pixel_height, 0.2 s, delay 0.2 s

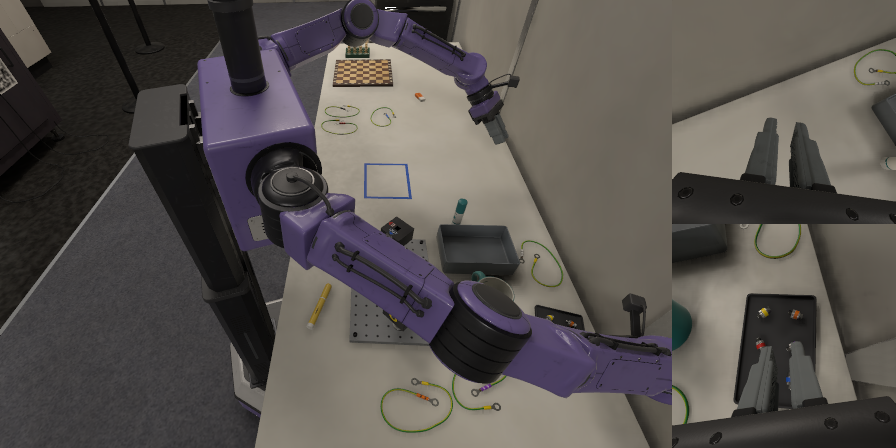R 476 693 309, 10 81 58, 99 -5 -10, 17. L 460 588 876, 51 76 -39, -61 1 -79, 17. Base. Camera 756, -2 73 68, 100 3 0

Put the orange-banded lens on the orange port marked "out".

R577310093459437480500 L499136168 B500500500
